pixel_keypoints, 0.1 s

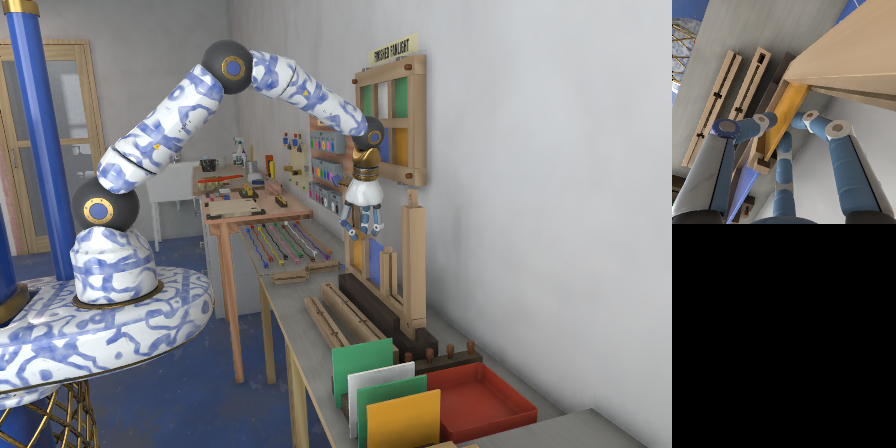R 63 26 1119, -3 89 45, 96 -11 27, 18, tips 0 -17 146, 14 9 146, -14 9 146. Base. Camera 1263, -4 -97 -22

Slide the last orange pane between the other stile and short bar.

R528437496517508496533505498t500500500i501500500m500500500 B500500500
